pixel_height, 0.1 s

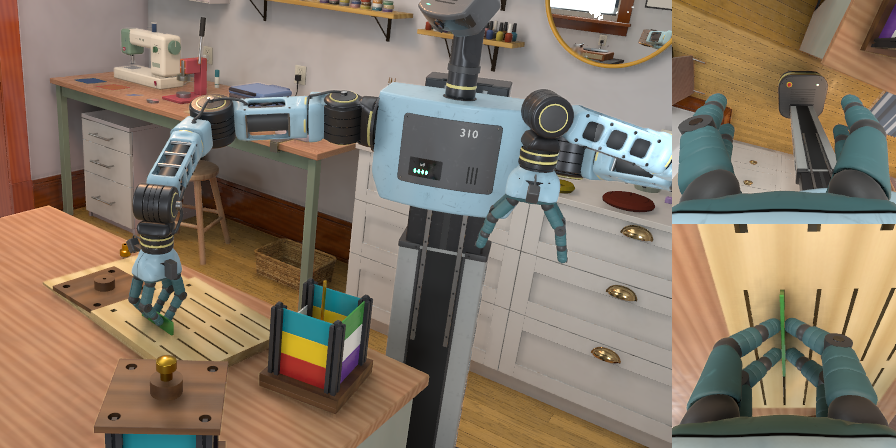R -281 667 1180, 0 100 0, 68 0 73, 2, tips 19 -10 131, 19 8 131, -19 9 131, -19 -10 131. L 347 435 1089, 0 100 0, -96 0 29, 112, tips 19 66 131, 19 -66 131, -19 -66 131, -19 66 131. Base. Camera 712, 3 36 93, 100 -8 0

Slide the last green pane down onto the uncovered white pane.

R157312045500500500498t500501500i500499500m500496500r500502500 L521243277500500500500 B500500500
